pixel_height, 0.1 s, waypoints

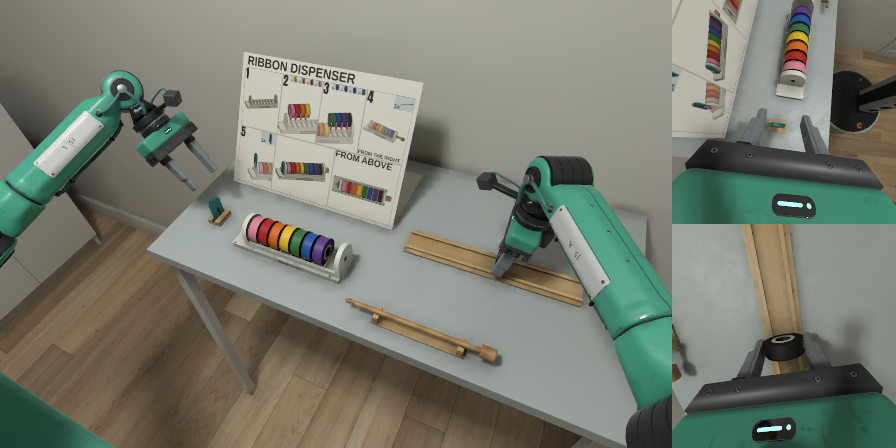R 255 659 507, -18 98 9, 44 0 90, 54. L -327 563 685, 53 80 -27, -46 0 -89, 50. Base. Camera 695, -6 73 68, 100 9 0

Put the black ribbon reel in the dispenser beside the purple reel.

R503236094500500501491 L201174133 B500499500
